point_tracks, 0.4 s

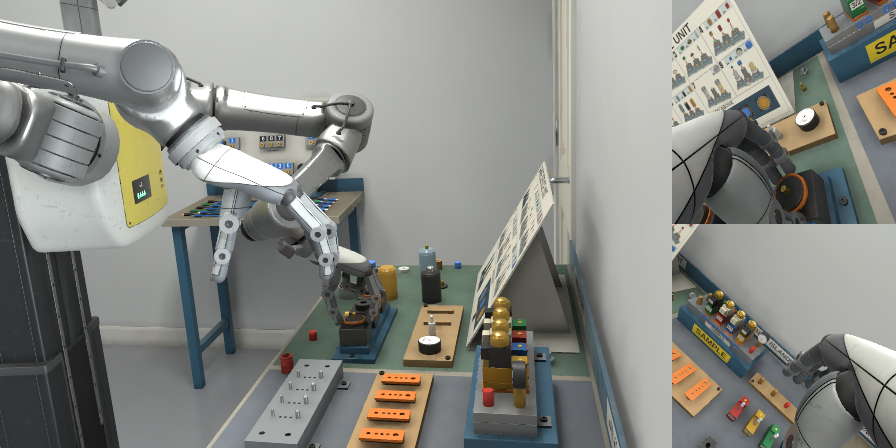R -71 48 794, 8 97 24, 99 -6 -9, 104, tips 9 -10 133, 25 112 135, 7 113 135, -11 113 131. L 34 165 1268, 12 96 26, -99 14 -5, 37, tips 14 -22 134, 26 -75 135, 6 -75 135, -11 -46 60. Base. Camera 535, -8 -97 -24
0: (260.7, 160.2, 0.766)
1: (218.0, 268.2, 0.800)
2: (326.1, 262.5, 0.788)
3: (0.009, -0.010, 0.133)
4: (0.025, 0.112, 0.135)
5: (0.007, 0.113, 0.135)
6: (-0.011, 0.113, 0.131)
10: (346.2, 251.6, 1.237)
11: (338.2, 317.0, 1.267)
12: (369.3, 312.5, 1.269)
13: (0.014, -0.022, 0.134)
14: (0.026, -0.075, 0.135)
15: (0.006, -0.075, 0.135)
16: (-0.011, -0.046, 0.060)
base: (0.000, 0.000, 0.000)

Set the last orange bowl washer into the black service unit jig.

0: (260.5, 160.0, 0.766)
1: (217.8, 268.1, 0.800)
2: (325.9, 262.4, 0.789)
10: (345.8, 250.4, 1.237)
11: (335.1, 316.1, 1.267)
12: (371.7, 311.2, 1.269)
13: (0.013, -0.018, 0.134)
14: (0.026, -0.081, 0.135)
15: (0.006, -0.081, 0.135)
16: (-0.011, -0.045, 0.066)
